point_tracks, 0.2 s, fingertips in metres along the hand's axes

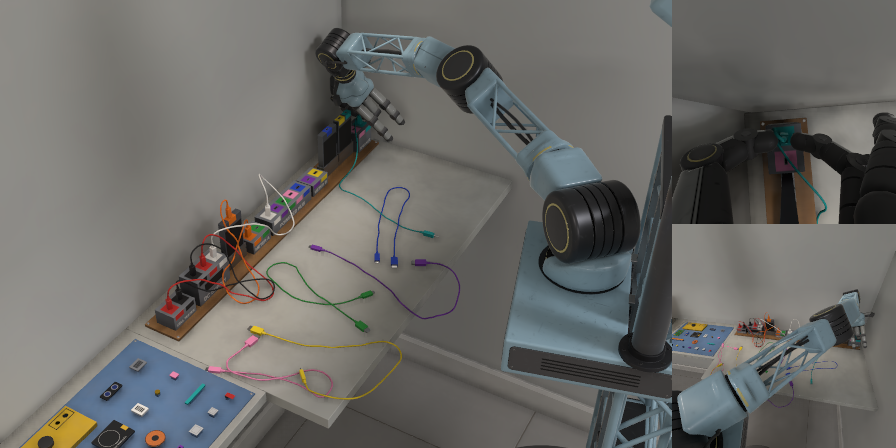R 68 -300 2641, 24 52 82, 79 39 -48, 14, tips 0 -20 158, 30 117 164, 0 18 159, -30 118 163. Base. Camera 2290, -2 -79 -61
0: (349.4, 87.7, 2.542)
1: (354.5, 112.9, 2.649)
2: (364.4, 117.1, 2.632)
3 thumb: (0.000, -0.020, 0.158)
4 index: (0.030, 0.117, 0.164)
5 middle: (0.000, 0.018, 0.159)
6 ring: (-0.030, 0.118, 0.163)
base: (0.000, 0.000, 0.000)

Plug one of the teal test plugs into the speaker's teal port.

0: (349.5, 87.9, 2.542)
1: (353.3, 112.6, 2.651)
2: (365.7, 117.8, 2.631)
3 thumb: (0.000, -0.025, 0.158)
4 index: (0.030, 0.125, 0.157)
5 middle: (0.000, 0.021, 0.160)
6 ring: (-0.030, 0.124, 0.157)
